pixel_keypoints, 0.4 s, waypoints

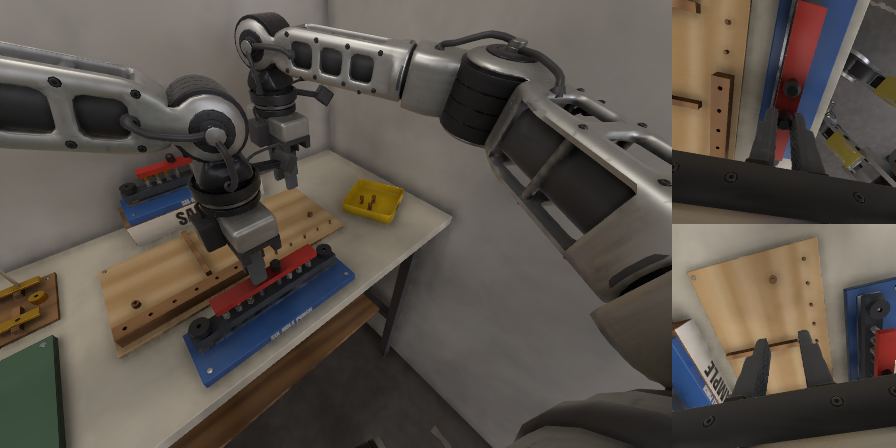R -94 -87 490, 0 75 67, 65 51 -57, 30. L -115 64 370, 0 75 66, 65 51 -57, 15. Base. Camera 386, 0 -75 -67

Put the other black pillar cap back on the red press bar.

R439330500442421500456438500 L400480537424583541417570518 B500500500
